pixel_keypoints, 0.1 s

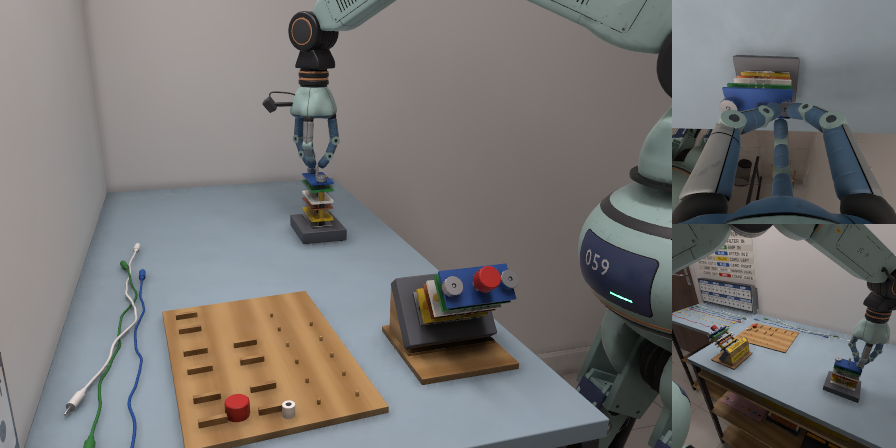R -46 -131 1208, -1 95 31, 21 -30 93, 11, tips 0 -12 147, 10 6 147, -16 4 149. Base. Camera 405, 0 -95 -32

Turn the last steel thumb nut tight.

R477315500475407498479401502t500495500i505503500m500505498 B500500500
